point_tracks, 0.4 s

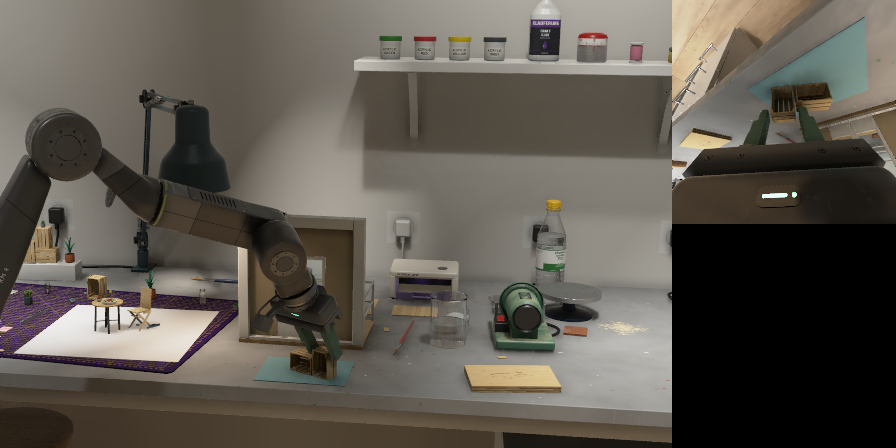R -21 215 1711, 31 76 57, -78 -14 61, 42. Base. Camera 624, 1 -98 -21
0: (299.9, 297.8, 1.643)
1: (336.7, 351.8, 1.692)
2: (309.0, 344.1, 1.730)
base: (0.000, 0.000, 0.000)

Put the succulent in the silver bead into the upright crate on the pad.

0: (296.3, 289.9, 1.633)
1: (333.5, 344.4, 1.682)
2: (305.7, 336.8, 1.720)
